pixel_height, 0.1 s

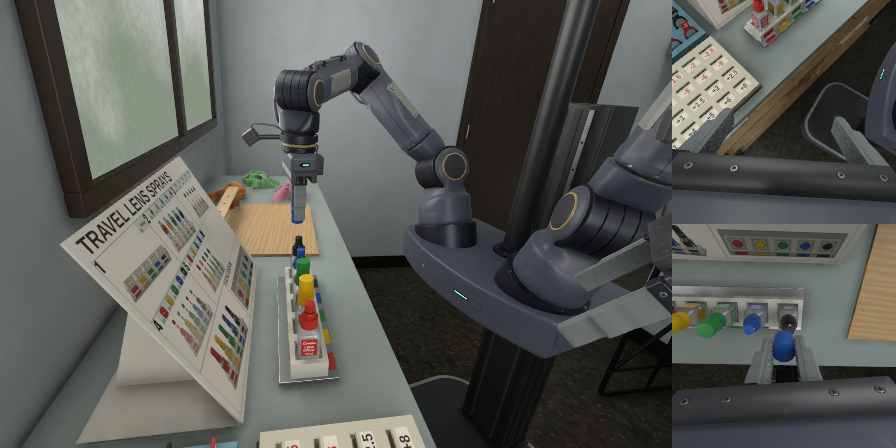R -63 229 630, 0 100 1, -28 -1 96, 23. L 254 176 276, -45 81 38, 64 0 77, 110. Base. Camera 410, 2 37 93, 100 -6 0

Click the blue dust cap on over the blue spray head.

R300220176499499500491 L585300234500500500500 B500500500
